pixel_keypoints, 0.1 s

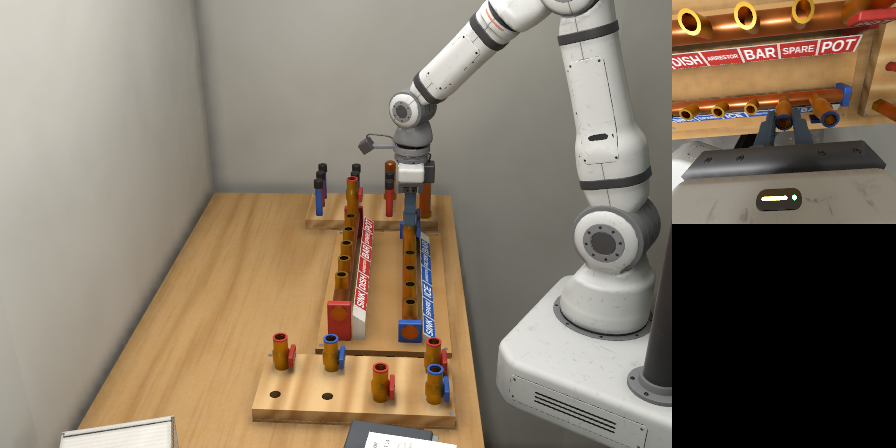R 145 -15 1469, 2 90 44, 8 -44 89, 23. Base. Camera 749, -2 -90 -43

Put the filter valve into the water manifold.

R574401499572495494572477504 B500500500
